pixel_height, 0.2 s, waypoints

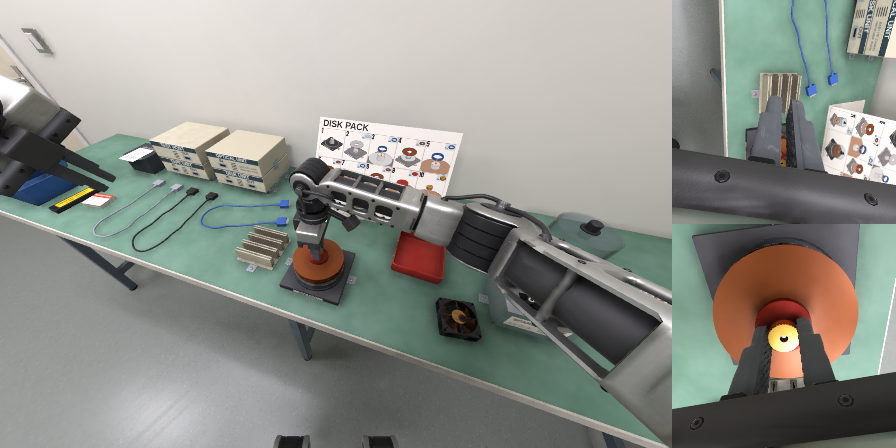R -45 442 340, 0 100 -1, -21 0 -98, 23. L -351 190 279, 0 88 48, 42 -44 80, 6. Base. Head 0 46. Camera 534, 0 72 70, 100 0 0

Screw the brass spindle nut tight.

R317249092500500500515 L098178344500500500502 B500500500
